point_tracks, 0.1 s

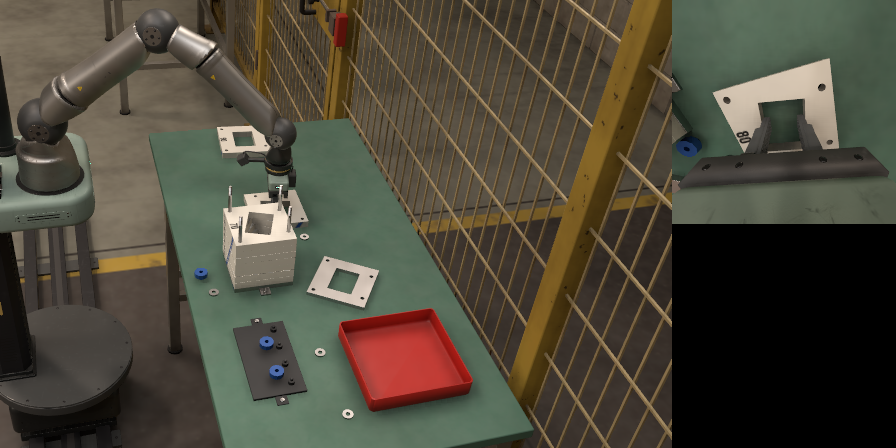R -154 -39 2102, -10 79 61, -11 -62 78, 37. Base. Camera 1281, 10 -79 -61
0: (277.1, 168.6, 2.029)
1: (275.0, 214.6, 2.080)
2: (273.8, 201.0, 2.124)
base: (0.000, 0.000, 0.000)

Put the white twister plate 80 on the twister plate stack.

0: (277.2, 165.6, 2.023)
1: (275.3, 213.4, 2.069)
2: (273.9, 196.6, 2.124)
